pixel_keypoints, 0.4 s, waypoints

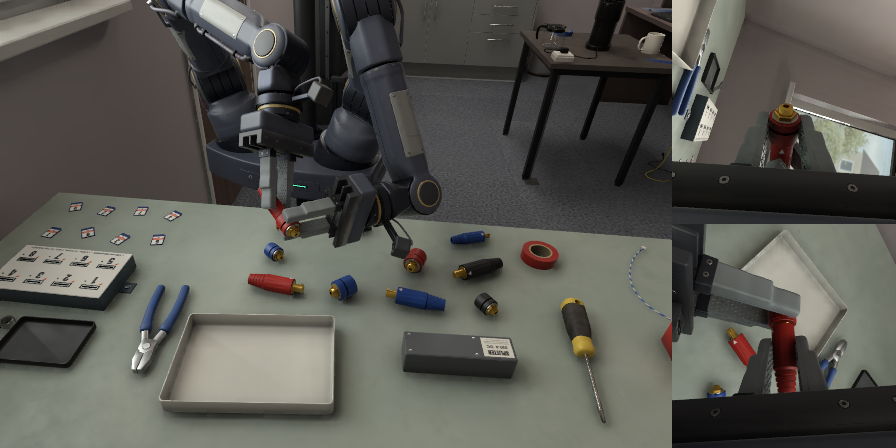R -88 -33 668, -2 100 -6, -61 -6 -79, 20. L -65 0 652, -87 21 -44, 20 -67 -71, 27. Camera 534, 1 -82 -58

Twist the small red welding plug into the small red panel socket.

R442346494445467485436465509 L524474500455491515453505486
